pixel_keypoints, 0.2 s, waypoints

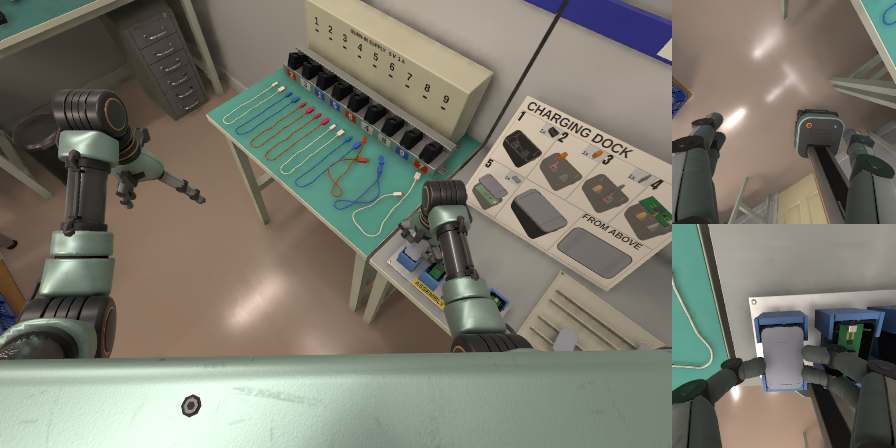R 213 61 855, 1 48 88, 71 61 -35, 34, tips 0 -26 130, 12 25 130, -12 25 131. L -367 -54 705, 0 48 88, 100 -1 1, 126, tips 0 75 145, 12 -74 147, -12 -74 147. Base. Camera 1645, 0 -47 -88

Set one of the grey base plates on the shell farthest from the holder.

R592501500575527497587541503t500503499i500498499m500498499 L298407500362460500294461500 B500500500
